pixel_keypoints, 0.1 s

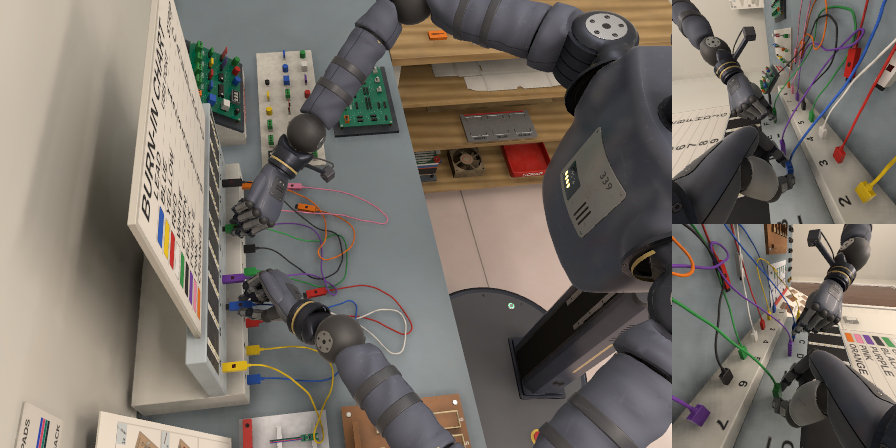R -191 3 1014, -81 42 40, 12 80 -59, 2, tips 16 35 124, 17 58 125, 7 45 63, -10 43 56, -22 42 51. L -158 141 929, -85 30 44, 7 88 -46, 2, tips 14 -35 124, 16 -59 126, 7 -45 64, -10 -43 57, -22 -42 52. Base. Camera 992, 2 -53 -85

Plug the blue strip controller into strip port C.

R447461500399497498399507502t502515495i501486495m500500500r500500500l500500500 L464594500408625502408612499t502490497i501509497m500500500r500500500l500500500 B500500500
